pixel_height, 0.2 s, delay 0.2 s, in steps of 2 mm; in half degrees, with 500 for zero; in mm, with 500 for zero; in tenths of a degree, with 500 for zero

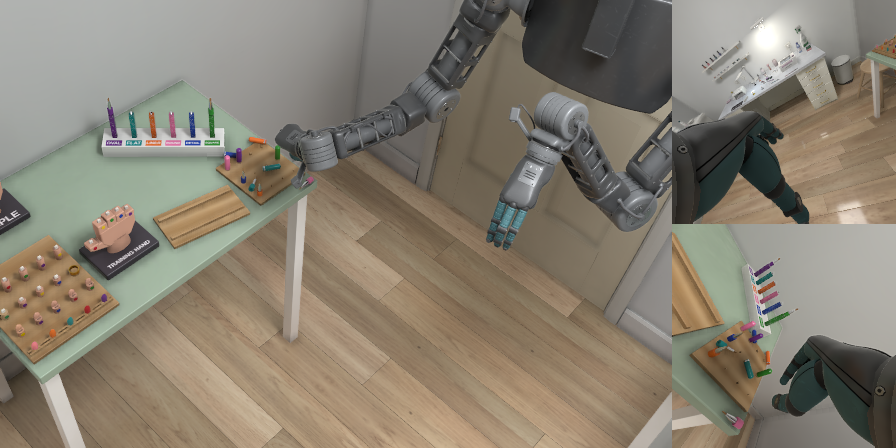R 4 1415 1427, 19 86 46, -75 -18 64, 8, tips 15 30 125, 15 63 126, 6 44 74, -10 40 66. L 410 1163 1025, 0 100 0, 52 0 86, 96, tips 15 12 123, 21 -106 124, 4 -106 125, -13 -107 122. Base. Camera 2301, 5 76 65, 100 -7 0

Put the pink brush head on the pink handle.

R304170410515504485499t500501500i500500500m500500499r500500500 L505218569 B500500500
